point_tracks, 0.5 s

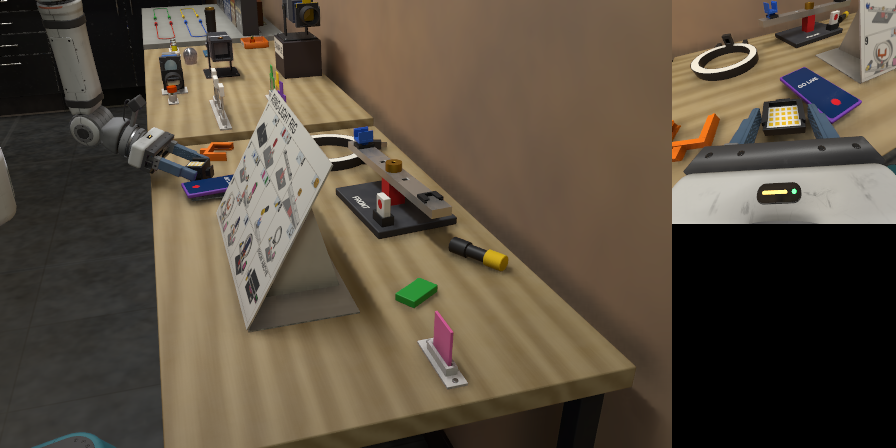R -283 -115 1323, 93 37 5, -14 44 -89, 67. Base. Camera 1220, -2 -90 -44
0: (139.7, 143.8, 1.317)
1: (202.1, 158.7, 1.361)
2: (188.2, 174.4, 1.284)
base: (0.000, 0.000, 0.000)

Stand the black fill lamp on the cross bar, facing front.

0: (140.9, 145.9, 1.319)
1: (200.1, 164.2, 1.345)
2: (192.7, 172.8, 1.304)
